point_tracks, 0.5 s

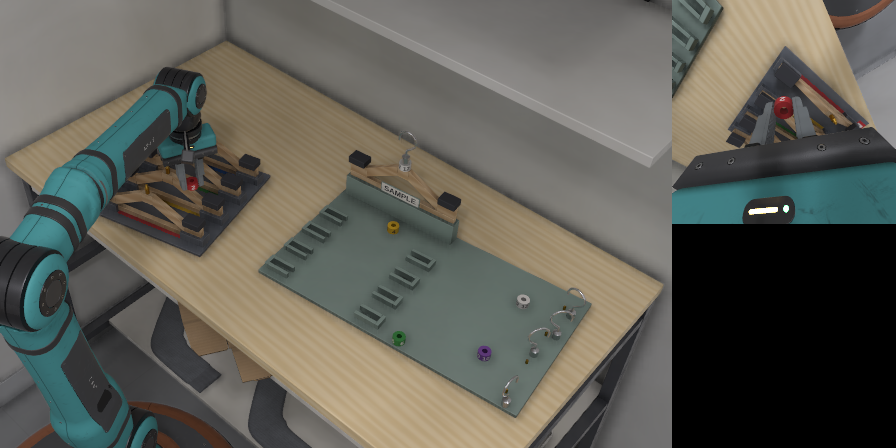R -297 -88 1828, -1 72 69, -91 28 -30, 24. Camera 1376, 3 -72 -69
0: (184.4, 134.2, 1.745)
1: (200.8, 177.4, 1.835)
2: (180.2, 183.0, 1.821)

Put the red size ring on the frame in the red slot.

0: (135.1, 122.3, 1.767)
1: (147.7, 167.1, 1.853)
2: (137.9, 169.3, 1.847)
